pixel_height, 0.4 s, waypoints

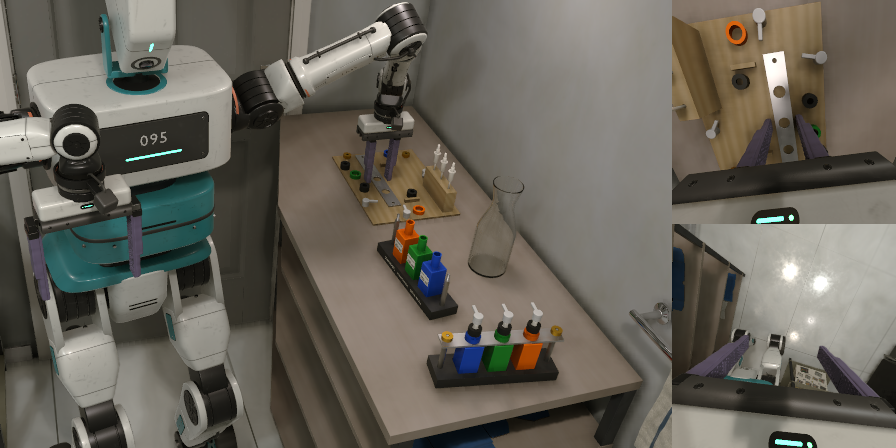R -297 831 956, 0 100 0, -87 0 -49, 128. L 212 1069 1699, 0 100 0, -94 0 -33, 44. Base. Camera 1088, 6 58 81, 100 -10 0

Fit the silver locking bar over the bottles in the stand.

R090277257 L377173023500500500483 B500500500
